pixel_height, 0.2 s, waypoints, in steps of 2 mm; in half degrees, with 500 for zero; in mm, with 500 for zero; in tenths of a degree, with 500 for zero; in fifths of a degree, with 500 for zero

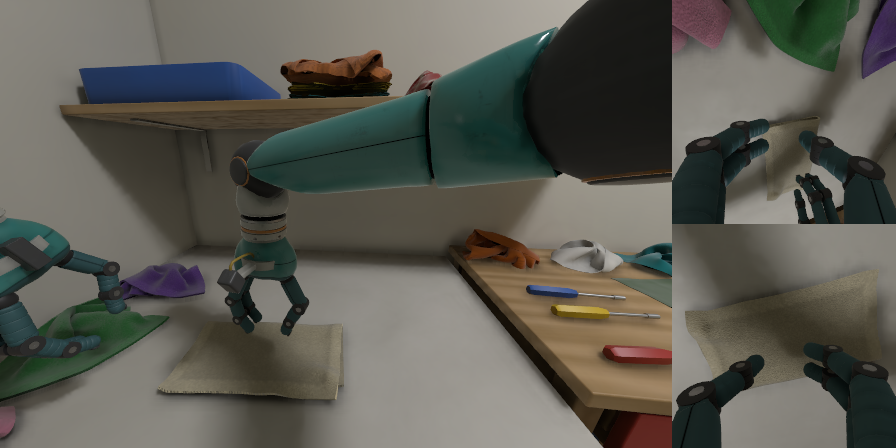R -106 253 293, -5 100 1, -98 -5 21, 40, tips 0 -29 146, 12 28 147, -12 28 146. L -307 204 237, 19 93 32, 7 -34 94, 30, tips 0 24 146, 12 -23 146, -12 -23 146. Base. Head 3 17. Camera 1084, 0 30 96, 100 0 0

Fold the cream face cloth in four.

R264329407501490495501t500500500i500500500m500500500 L096320440500500500501t500500500i500500500m500500500 E501500
